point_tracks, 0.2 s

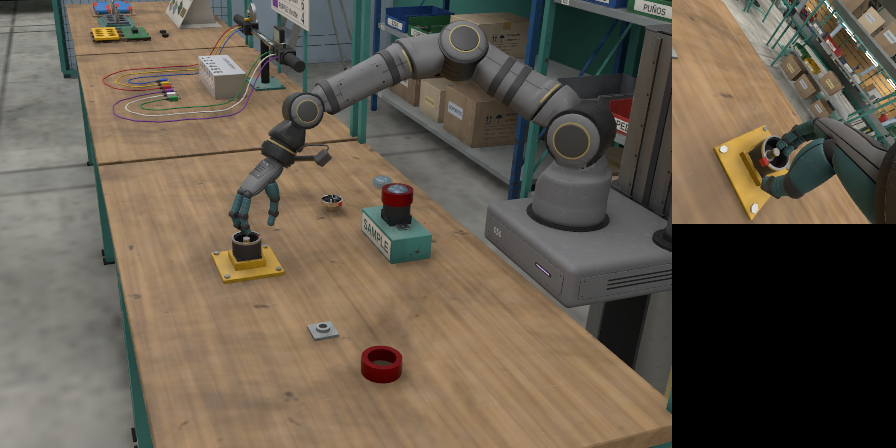R -139 0 1359, -2 91 42, -80 24 -55, 40, tips 12 13 104, 20 65 106, 6 66 105. Base. Camera 653, 2 -91 -42
0: (255.3, 159.5, 1.308)
1: (271.3, 218.7, 1.375)
2: (242.8, 226.9, 1.343)
3: (0.012, 0.013, 0.104)
4: (0.020, 0.065, 0.106)
5: (0.006, 0.066, 0.105)
base: (0.000, 0.000, 0.000)

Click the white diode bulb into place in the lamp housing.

0: (255.7, 163.6, 1.311)
1: (271.7, 222.5, 1.379)
2: (243.2, 230.7, 1.346)
3: (0.013, 0.013, 0.104)
5: (0.006, 0.065, 0.105)
